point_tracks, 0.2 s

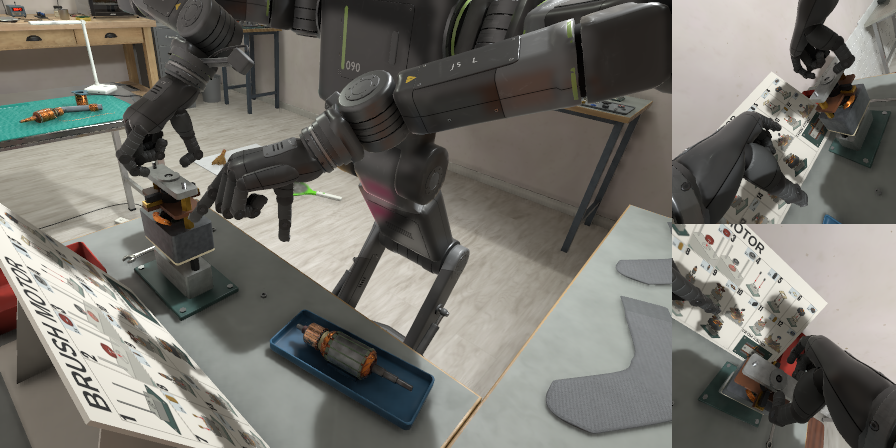R -258 -77 617, -7 85 52, -70 33 -64, 30, tips 16 16 107, 16 78 107, 7 43 74, -10 40 66, -21 39 60. L -124 0 531, -37 82 43, 91 22 35, 72, tips 15 13 123, 15 -105 124, 6 -43 74, -10 -40 66, -21 -39 59. Base. Camera 1303, 6 -85 -52
0: (152.3, 91.8, 0.555)
1: (180.4, 168.3, 0.633)
2: (148.9, 176.5, 0.601)
3: (0.016, 0.016, 0.107)
4: (0.016, 0.078, 0.107)
5: (0.007, 0.043, 0.074)
6: (-0.010, 0.040, 0.066)
7: (-0.021, 0.039, 0.060)
10: (267.3, 139.3, 0.479)
11: (274.1, 230.7, 0.547)
12: (204.5, 215.2, 0.515)
13: (0.015, 0.013, 0.123)
14: (0.015, -0.105, 0.124)
15: (0.006, -0.043, 0.074)
16: (-0.010, -0.040, 0.066)
17: (-0.021, -0.039, 0.059)
base: (0.000, 0.000, 0.000)

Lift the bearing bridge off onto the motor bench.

0: (153.7, 102.2, 0.562)
1: (181.5, 176.5, 0.640)
2: (150.2, 185.2, 0.608)
4: (0.016, 0.079, 0.108)
10: (267.3, 139.2, 0.479)
11: (274.0, 230.5, 0.547)
12: (204.5, 215.1, 0.515)
14: (0.015, -0.106, 0.124)
